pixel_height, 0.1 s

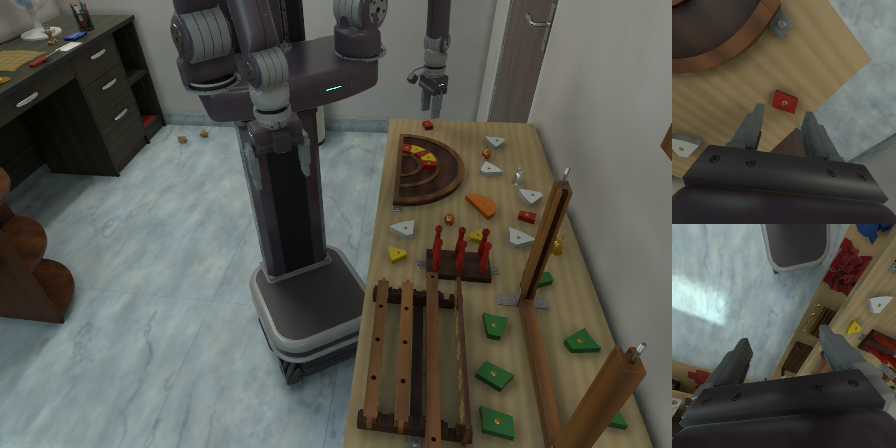R -135 512 766, 0 100 0, 91 0 41, 94. L 284 683 1372, 0 100 0, -35 0 94, 54. Base. Camera 745, -3 65 76, 100 4 0

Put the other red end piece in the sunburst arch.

R281174233 L429116038500500500500 B500500500
